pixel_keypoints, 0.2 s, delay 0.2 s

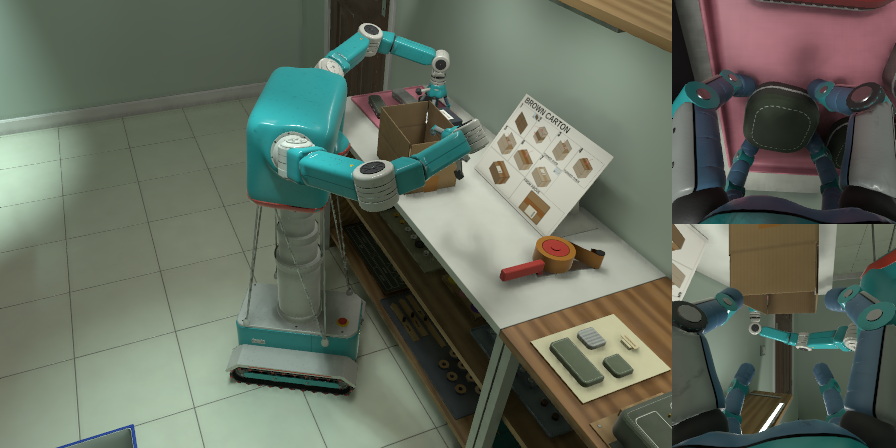R 309 -220 1645, -9 -4 100, -73 -67 -9, 85, tips 0 -49 123, 49 0 123, 0 49 123, -49 0 123. L 392 -450 2372, -2 79 62, -96 -20 22, 59, tips 0 34 123, 38 0 123, 0 -39 123, -34 0 123. Base. Camera 1112, 2 -79 -61

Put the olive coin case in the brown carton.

R622375500623402500594360500t500500500i500500500m500500500r500500500 L600288499588328498604332500t500486495i476500493m500526492r521500492 B500500500
